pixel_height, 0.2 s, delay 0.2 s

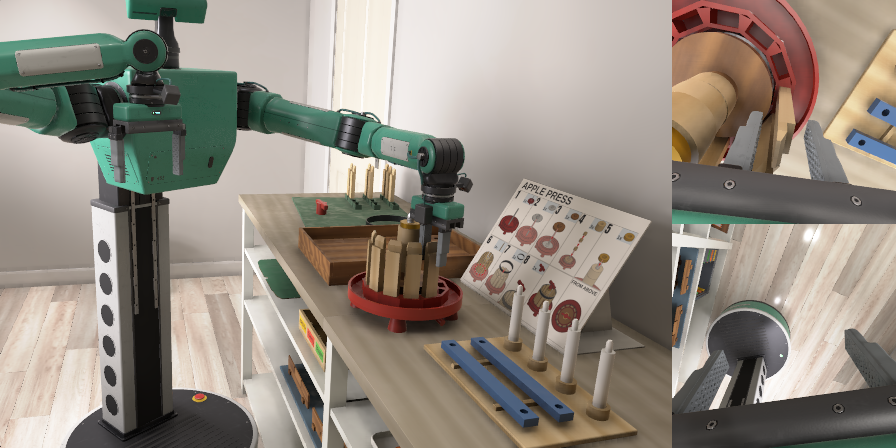R -324 209 1100, 0 100 0, -64 0 -77, 110. L 217 381 1213, 1 100 0, 54 -1 -84, 40. Base. Camera 530, 1 26 97, 100 -5 0

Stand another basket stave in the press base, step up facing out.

R149171321 L432256149 B500500500
